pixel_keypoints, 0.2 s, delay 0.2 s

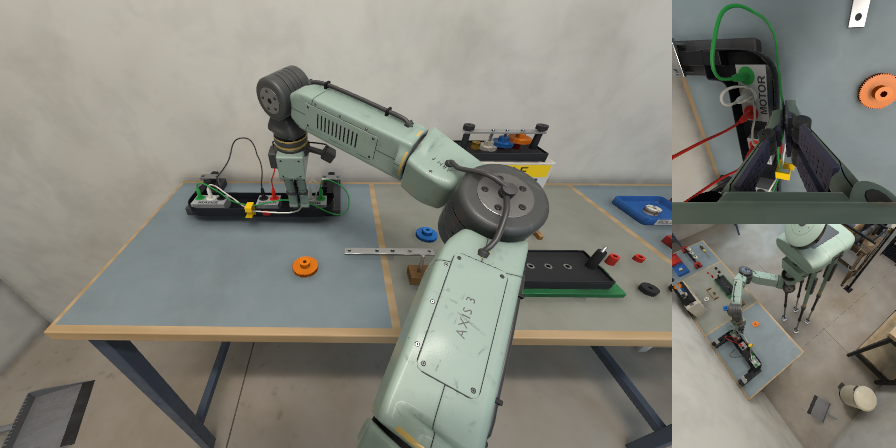R -86 -59 643, 0 65 76, -2 76 -65, 2. Base. Head 0 38. Camera 441, 0 -79 -61

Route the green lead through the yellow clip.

R435353417445424430444430436
